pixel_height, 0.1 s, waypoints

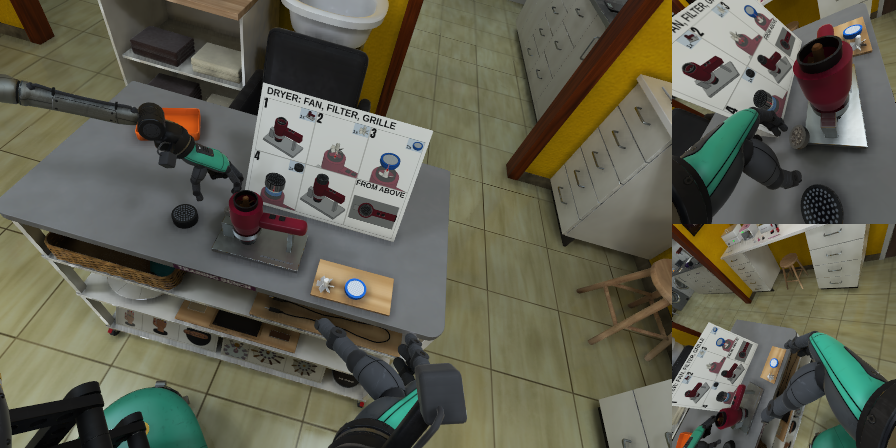R 102 381 139, -23 50 83, 92 39 2, 96, tips 15 -12 123, 21 106 124, 4 106 125, -13 107 122, -28 104 102. L -179 689 586, 4 99 -15, -94 -1 -34, 67, tips 15 -6 124, 23 -88 125, 6 -88 125, -10 -40 66, -22 -39 59. Base. Camera 760, 13 79 60, 99 -16 0

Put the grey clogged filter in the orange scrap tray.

R369338379500500500500 L222193070499515498499t500500500i500500500m500500500r500500500l500500500 B500500500
